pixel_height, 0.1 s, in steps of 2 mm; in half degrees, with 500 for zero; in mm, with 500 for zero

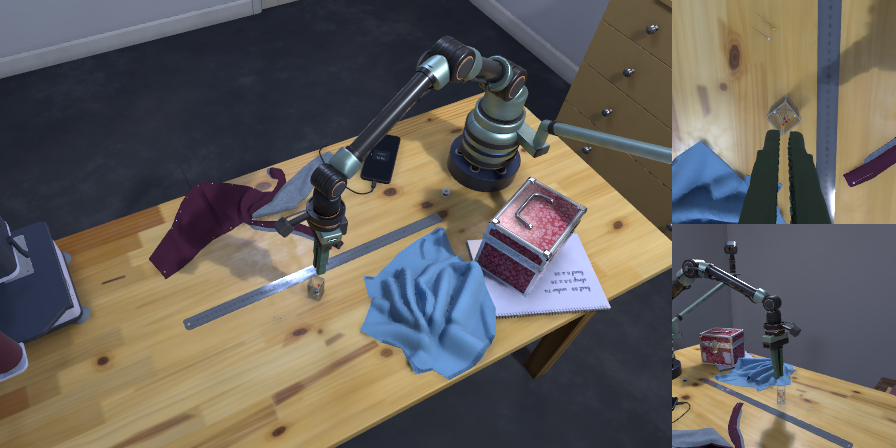R -9 904 596, -6 100 -6, -36 3 93, 7. Camera 1771, 2 79 61, 100 -3 0

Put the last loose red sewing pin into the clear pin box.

R324254444489500512525
